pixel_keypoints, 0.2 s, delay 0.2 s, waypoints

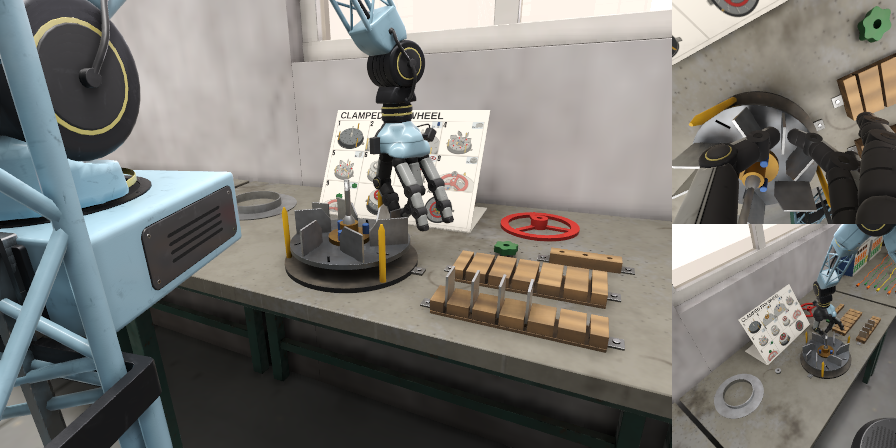R 132 -34 902, 8 94 32, 54 23 -81, 9, tips 0 -17 174, 30 102 173, 0 15 177, -30 98 175. Base. Camera 400, -6 -93 -35

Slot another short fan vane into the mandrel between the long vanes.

R564370478560457482571461476t500499501i500521485m500502501r500523486 B500500500
